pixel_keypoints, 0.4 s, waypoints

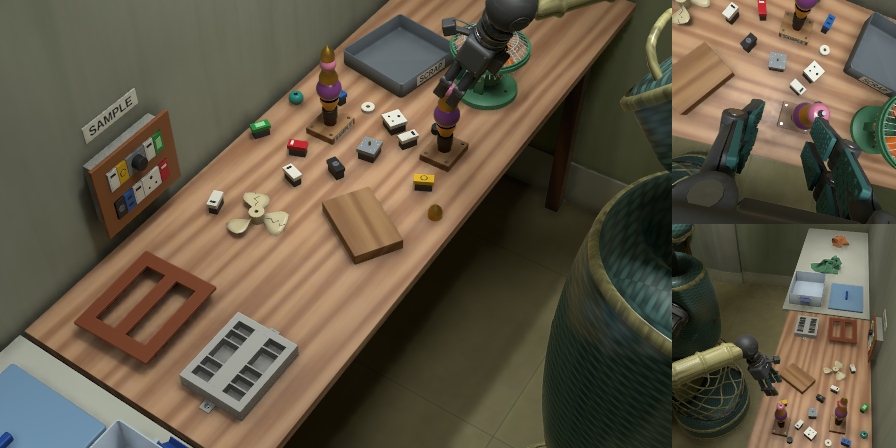R 226 -261 1808, -29 46 84, 57 -62 54, 52. Camera 1396, -3 -68 -73

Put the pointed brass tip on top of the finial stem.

R636262502614352492614314498
